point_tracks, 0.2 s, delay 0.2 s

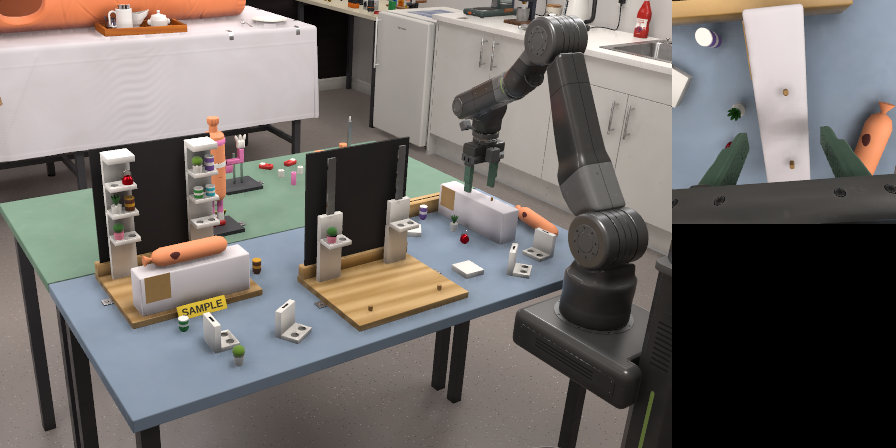R 387 -105 2087, -4 92 40, 83 -20 52, 74. Base. Camera 1607, 3 -92 -40
0: (483.6, 141.4, 2.039)
1: (465.7, 187.0, 2.063)
2: (491.2, 181.1, 2.112)
base: (0.000, 0.000, 0.000)

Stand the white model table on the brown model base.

0: (482.7, 148.2, 2.047)
1: (465.0, 193.6, 2.070)
2: (490.3, 187.5, 2.119)
